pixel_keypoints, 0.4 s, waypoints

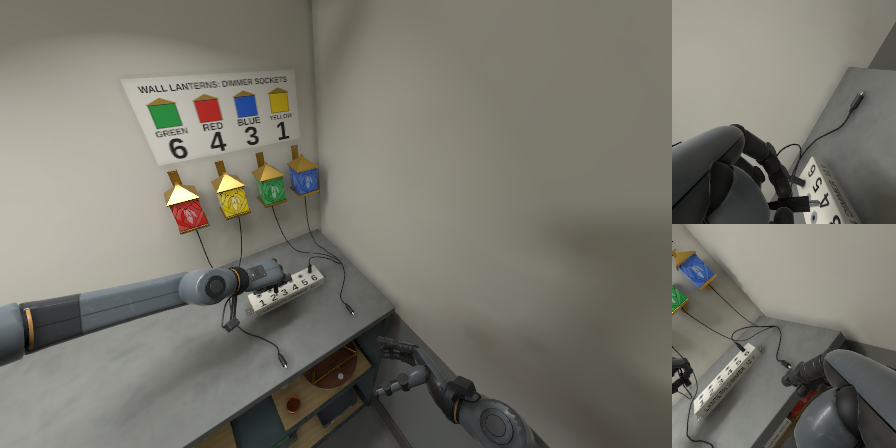R 99 307 538, -93 19 32, 24 -35 91, 96, tips 17 -13 122, 29 106 123, 6 107 125, -18 107 121. L -169 170 704, 1 41 91, -85 49 -21, 1, tips 17 -31 108, 25 -54 109, 6 -45 65, -13 -42 58. Base. Camera 678, 0 -80 -59

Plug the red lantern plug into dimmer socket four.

R603708500 L440569583448559587452556581t501492497i500506496m500500499r500500499 B500500500
